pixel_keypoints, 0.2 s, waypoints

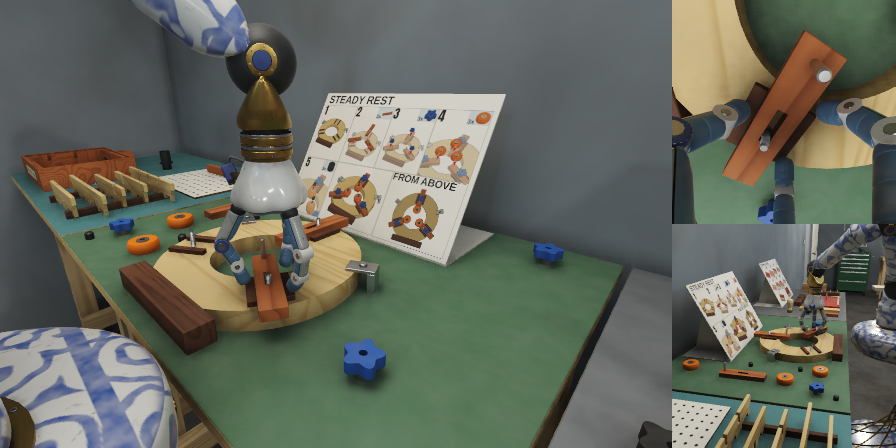R -81 61 480, -1 93 36, 96 -9 25, 61, tips 0 -39 147, 33 19 146, -33 19 147. Base. Camera 279, -1 -94 -35

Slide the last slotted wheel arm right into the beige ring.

R432409483404552483469541486t500500500i500500500m500500500 B500500500
